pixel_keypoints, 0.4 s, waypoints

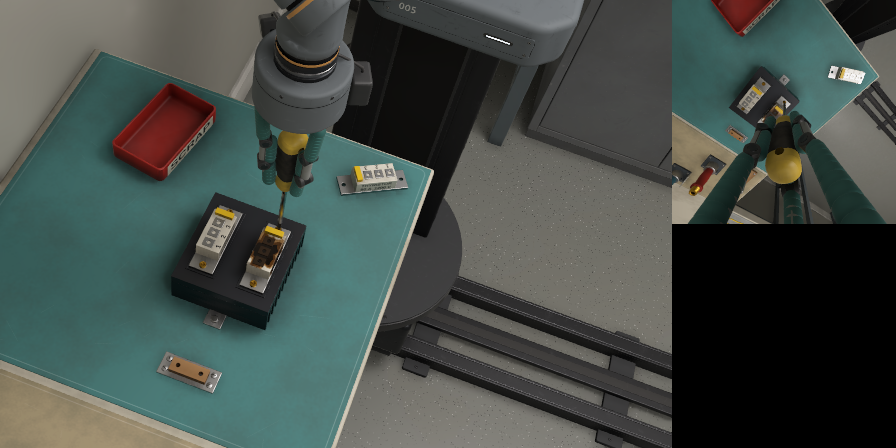R -57 -59 1083, -13 53 83, 41 -74 54, 28. Base. Camera 1915, 14 -54 -83

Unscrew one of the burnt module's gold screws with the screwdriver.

R459324500433426507465417493 B500500500
